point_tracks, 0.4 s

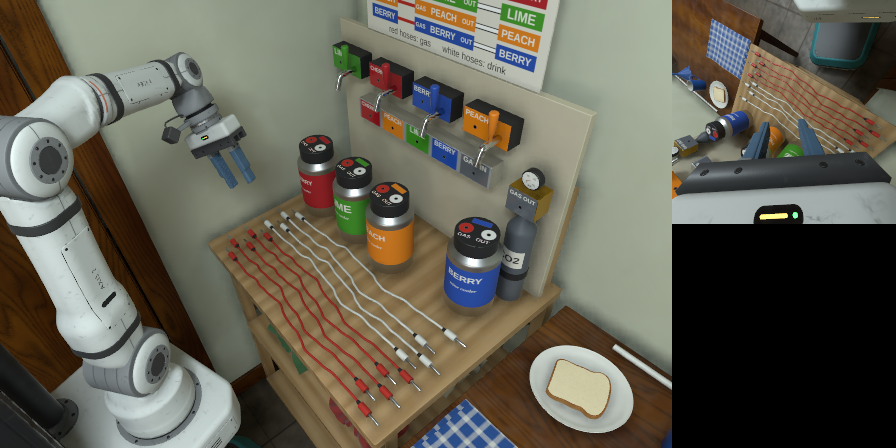R -194 -92 986, 44 81 39, -82 17 55, 40. Base. Camera 966, -9 -73 -67
0: (207.3, 125.2, 0.939)
1: (249.8, 174.5, 0.969)
2: (228.9, 181.0, 1.003)
base: (0.000, 0.000, 0.000)

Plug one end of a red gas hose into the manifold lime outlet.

0: (233.3, 184.1, 0.956)
1: (279.3, 226.1, 0.966)
2: (262.7, 237.7, 0.983)
